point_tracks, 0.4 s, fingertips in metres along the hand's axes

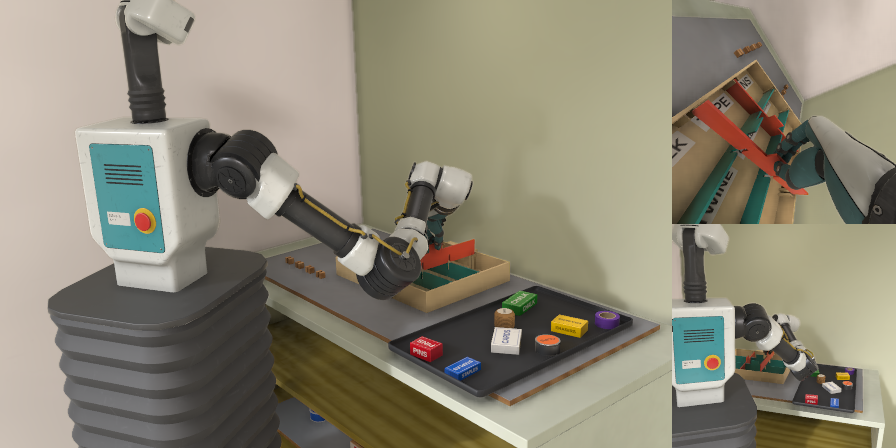R 239 48 1777, 28 80 53, -58 -30 76, 0, tips 15 38 123, 24 52 126, 7 53 124, -10 43 57, -22 42 52. Base. Camera 689, -6 -96 -29
0: (423.0, 202.5, 1.713)
1: (436.5, 244.2, 1.769)
2: (430.9, 241.5, 1.784)
3 thumb: (0.015, 0.038, 0.123)
4 index: (0.024, 0.052, 0.126)
5 middle: (0.007, 0.053, 0.124)
6 ring: (-0.010, 0.043, 0.057)
7 little: (-0.022, 0.042, 0.052)
base: (0.000, 0.000, 0.000)

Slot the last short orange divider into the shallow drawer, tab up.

0: (420.9, 206.5, 1.712)
1: (435.9, 246.9, 1.769)
2: (430.3, 244.3, 1.785)
3 thumb: (0.016, 0.047, 0.120)
4 index: (0.022, 0.047, 0.124)
5 middle: (0.006, 0.050, 0.123)
6 ring: (-0.010, 0.043, 0.056)
7 little: (-0.021, 0.041, 0.051)
